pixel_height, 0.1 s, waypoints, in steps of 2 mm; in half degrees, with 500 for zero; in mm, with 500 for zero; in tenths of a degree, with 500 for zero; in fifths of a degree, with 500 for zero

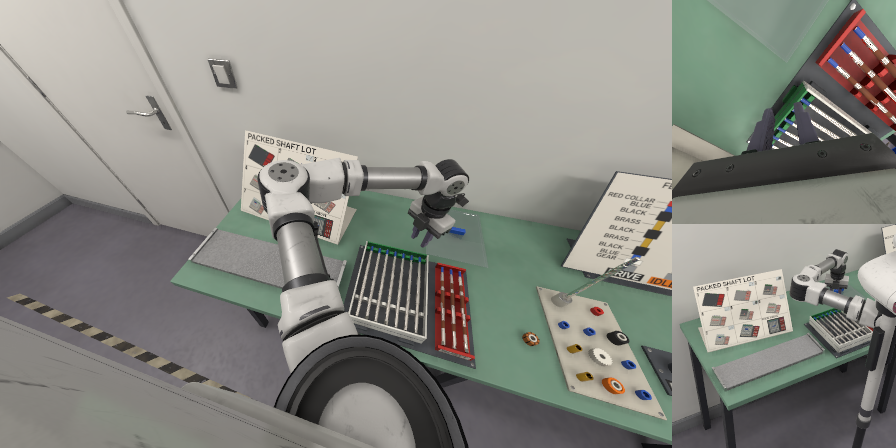R 252 535 412, -1 100 0, 53 0 -85, 28. Base. Head 16 49. Camera 1438, 0 75 66, 100 0 0

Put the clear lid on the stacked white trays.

R433231450500533500500 B500500500 E497500
